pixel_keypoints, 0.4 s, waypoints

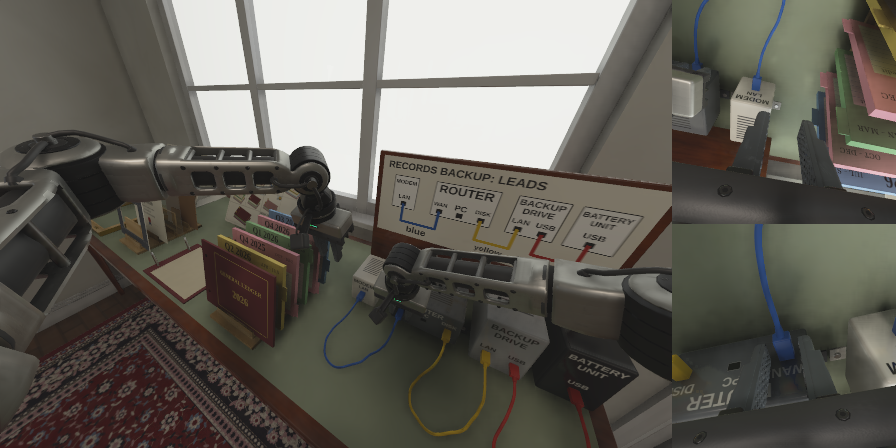R 160 217 558, 17 69 70, -85 -26 46, 28. L -12 63 497, 15 71 69, -85 -27 46, 28. Base. Camera 522, 0 -87 -50

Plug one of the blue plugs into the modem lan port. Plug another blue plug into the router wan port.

R573586404580633417559619420 L483481500
